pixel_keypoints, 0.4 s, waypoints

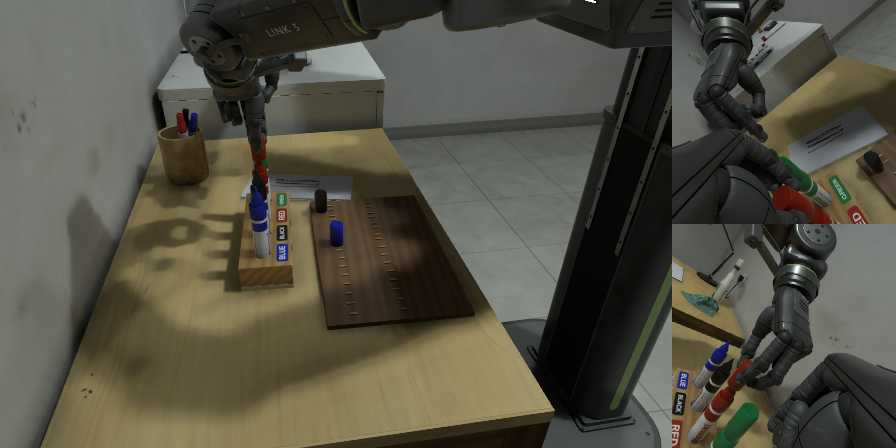R -124 -175 769, -8 98 18, -46 12 -88, 0, tips 18 37 67, 15 40 105, 5 36 63, -8 34 56, -19 32 50. L -112 -118 706, 8 83 55, 17 54 -83, 14, tips 12 -26 105, 20 -52 106, 5 -53 105, -8 -36 47, -18 -35 43. Base. Camera 1195, -1 -84 -54

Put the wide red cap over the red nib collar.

R424210500t500500500i500499500m500500500r500500500l500500500 L406268513422396520422387504t502489497i499506498m500503499r500500500l500500500 B500500500
